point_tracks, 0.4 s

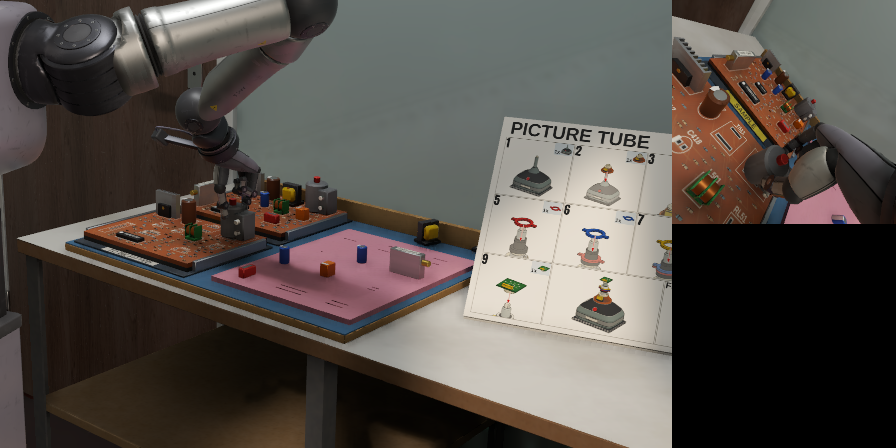R -163 -24 1725, -3 96 29, 59 -21 78, 20, tips 13 17 104, 12 62 105, 6 38 53, -8 36 47. Base. Camera 550, 3 -96 -28
0: (234.2, 135.4, 1.691)
1: (225.6, 210.8, 1.710)
2: (242.0, 205.7, 1.741)
3: (0.013, 0.017, 0.104)
4: (0.012, 0.062, 0.105)
5: (0.006, 0.038, 0.053)
6: (-0.008, 0.036, 0.047)
base: (0.000, 0.000, 0.000)

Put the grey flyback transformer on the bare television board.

0: (234.4, 144.6, 1.694)
1: (228.6, 218.8, 1.718)
2: (239.0, 215.6, 1.738)
3: (0.017, 0.056, 0.087)
4: (0.019, 0.023, 0.087)
5: (0.006, 0.037, 0.053)
